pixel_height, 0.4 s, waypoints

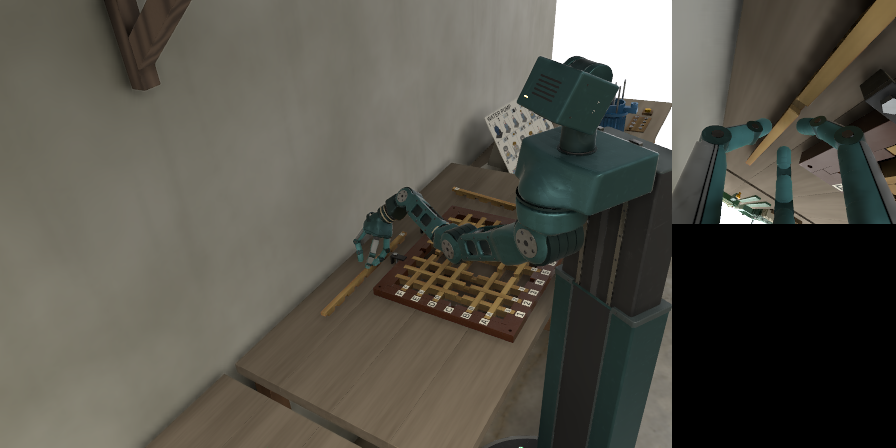R -22 1018 1419, -36 90 -23, 80 17 -58, 35, tips 0 -26 152, 22 13 152, -22 13 152. Base. Camera 1072, -6 52 85, 99 12 0

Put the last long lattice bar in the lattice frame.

R368266028499500501501t500501500i499499500m501500500 B500500500
